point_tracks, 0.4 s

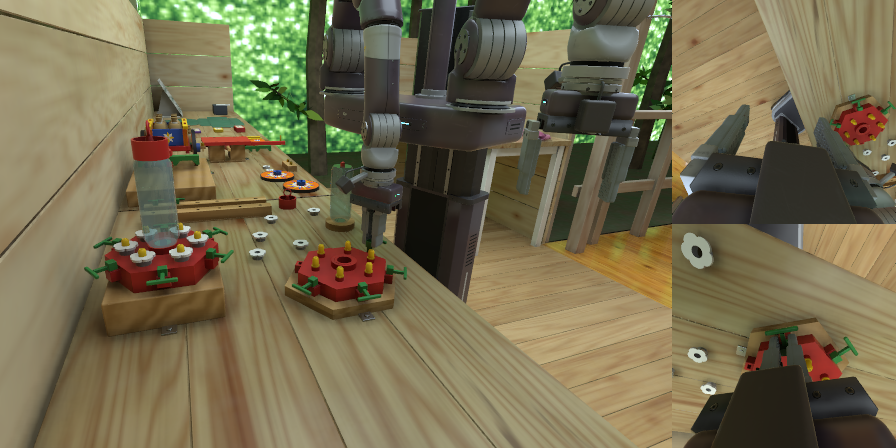R 77 31 840, -4 93 37, 77 26 -58, 13. L 308 -49 538, -4 93 36, -98 -11 18, 94. Base. Camera 405, 4 -93 -37
0: (376.1, 182.6, 0.795)
1: (365.2, 235.6, 0.849)
2: (378.0, 240.0, 0.830)
10: (587.9, 92.9, 0.495)
11: (519.1, 182.5, 0.548)
12: (610.7, 190.6, 0.527)
base: (0.000, 0.000, 0.000)

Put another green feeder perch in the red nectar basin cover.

0: (375.9, 185.8, 0.798)
1: (367.5, 239.2, 0.848)
2: (375.3, 241.9, 0.837)
10: (587.8, 93.0, 0.495)
11: (519.0, 182.6, 0.548)
12: (610.7, 190.7, 0.527)
